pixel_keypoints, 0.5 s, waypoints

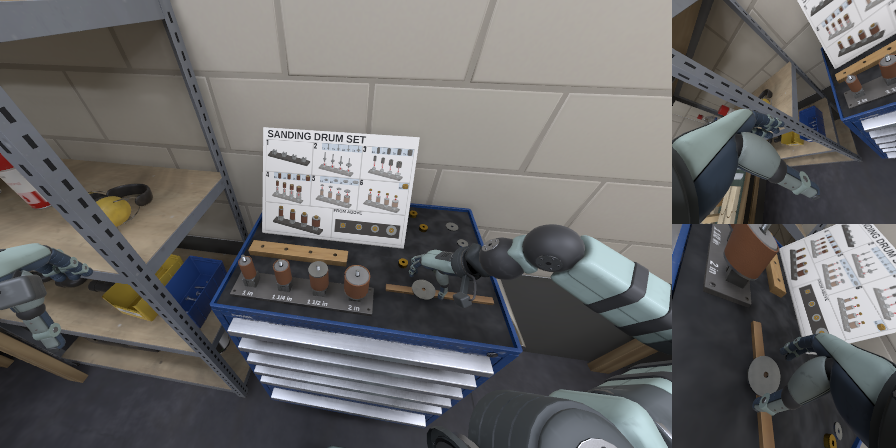R 215 139 600, 0 73 68, -59 -55 59, 67, tips 13 -1 105, 20 79 106, 5 79 105, -8 34 55. L -319 94 303, 0 72 69, 39 63 -67, 81, tips 13 10 103, 18 -89 104, 3 -89 105, -11 -90 102. Base. Camera 548, 0 -73 -68

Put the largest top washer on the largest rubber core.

R600548523602616521571575524t500500500i500500500m500500500r500500500 L139511498 B500500500
